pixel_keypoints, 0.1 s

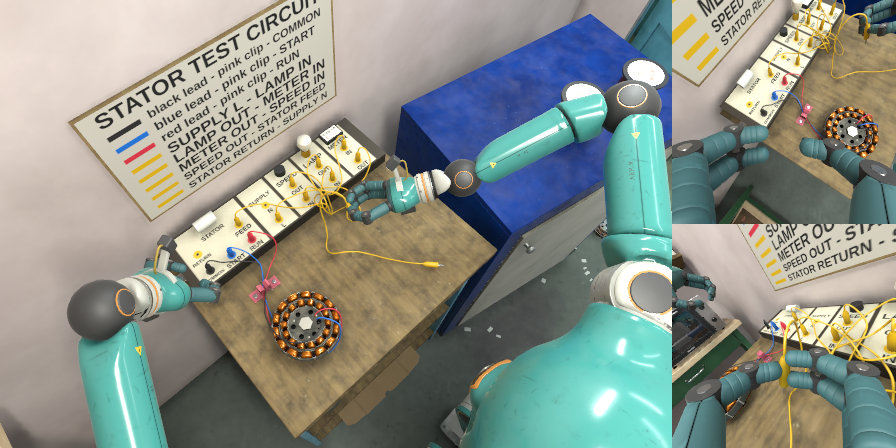R 23 -32 942, -94 24 23, 5 -59 81, 3, tips 0 -10 129, 12 9 131, -12 10 130. L -240 93 780, 17 -4 98, 94 31 -15, 29, tips 0 24 130, 12 -23 131, -12 -22 131. Base. Camera 942, -3 -46 -88

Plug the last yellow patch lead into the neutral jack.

R541461509483472511484465505t500517486i500486490m500484490 L320599500373588499345572500t500500500i500500500m500500500 B500500500
